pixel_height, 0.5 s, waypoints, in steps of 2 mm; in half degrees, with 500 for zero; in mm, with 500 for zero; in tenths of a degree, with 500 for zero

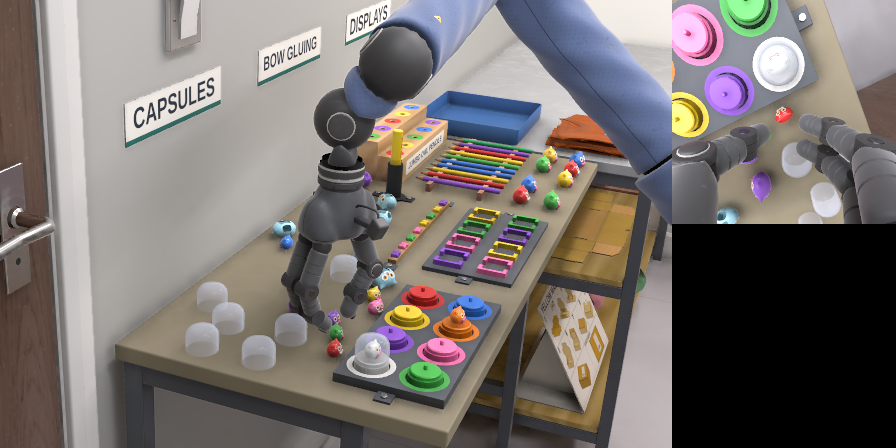R 25 603 1192, -1 100 0, -80 -1 -60, 29, tips 0 -27 177, 15 25 178, -15 25 178. Base. Camera 1452, 2 37 93, 100 -5 0

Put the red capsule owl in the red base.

R331334403500500500501t500500500i500500500m500500500 B500500500
